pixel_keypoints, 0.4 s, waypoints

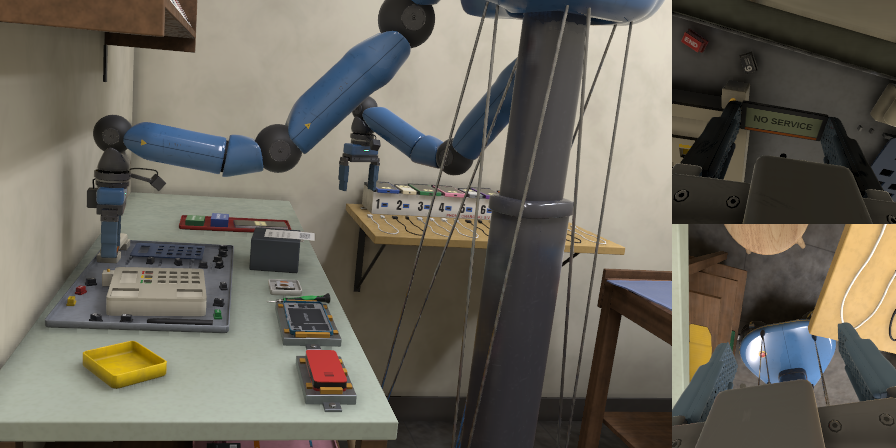R 63 -111 2027, -8 98 21, 82 -5 57, 94. L -451 43 1392, -9 97 21, -21 -23 95, 75. Base. Camera 441, 8 -97 -21

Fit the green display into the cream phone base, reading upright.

R524381500505443500536442500 L292458444293542445289561445 B500500500
